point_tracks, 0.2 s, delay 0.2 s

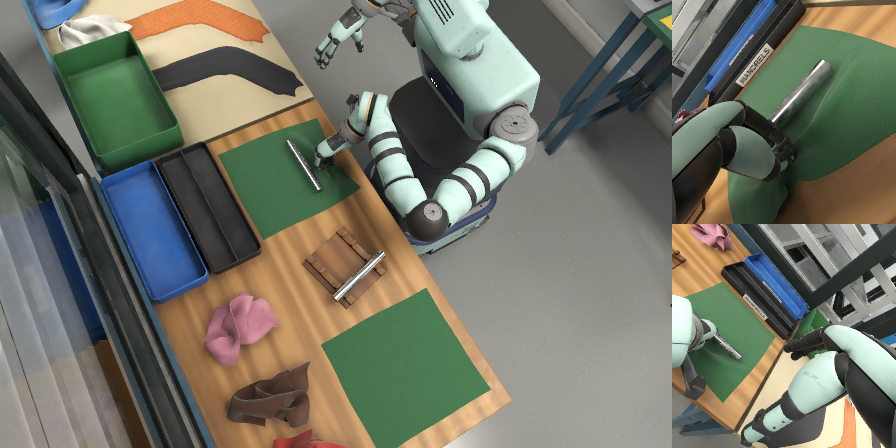R 12 -375 1148, -8 40 91, -87 42 -26, 81, tips 13 -10 103, 18 89 104, 3 90 105. L -26 -157 1305, -10 41 91, 87 -41 29, 0, tips 11 -42 100, 16 -44 103, 3 -46 103. Base. Camera 1938, 8 -40 -91
0: (345.8, 13.6, 1.039)
1: (359.6, 47.7, 1.162)
2: (320.7, 62.9, 1.135)
3: (0.013, -0.010, 0.103)
4: (0.018, 0.089, 0.104)
5: (0.003, 0.090, 0.105)
10: (329.2, 134.5, 1.196)
11: (328.2, 159.8, 1.308)
12: (321.3, 162.8, 1.302)
13: (0.011, -0.042, 0.100)
14: (0.016, -0.044, 0.103)
15: (0.003, -0.046, 0.103)
base: (0.000, 0.000, 0.000)

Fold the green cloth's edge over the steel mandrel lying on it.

0: (345.5, 14.0, 1.039)
1: (359.4, 48.1, 1.161)
2: (320.4, 63.2, 1.135)
10: (328.9, 135.0, 1.196)
11: (327.9, 160.2, 1.308)
12: (321.0, 163.2, 1.302)
13: (0.016, -0.056, 0.093)
14: (0.017, -0.032, 0.098)
15: (0.004, -0.041, 0.102)
